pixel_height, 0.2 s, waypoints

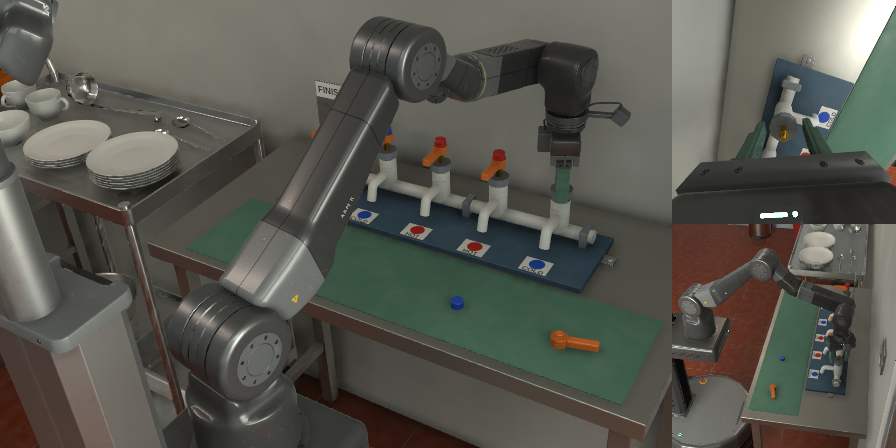R 327 779 1246, 0 100 0, -21 0 -98, 52. Base. Camera 894, -5 55 83, 100 9 0

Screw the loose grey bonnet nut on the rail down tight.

R560186115500439500500 B500500500
